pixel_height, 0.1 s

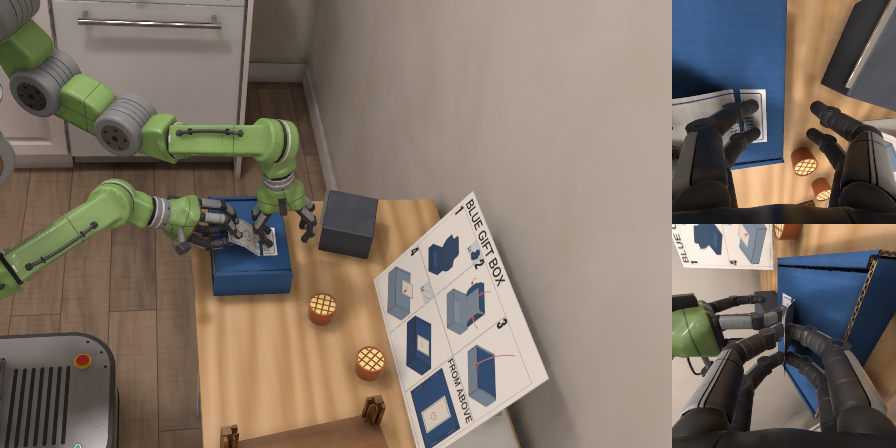R -40 1160 1082, 87 42 26, -40 91 -12, 0, tips 19 -4 146, 18 8 146, -18 7 146, -18 -5 146. L 66 1178 1102, 18 98 3, 97 -18 15, 57, tips 18 37 146, 18 -36 146, -18 -36 146, -18 36 146. Base. Camera 1264, 10 71 69, 99 -14 0

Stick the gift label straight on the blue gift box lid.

R232228104500500500500t500499500i500501500m500501500r500499500 L285235078500500499502t501500500i500498501m500499501r500500500 B500500500
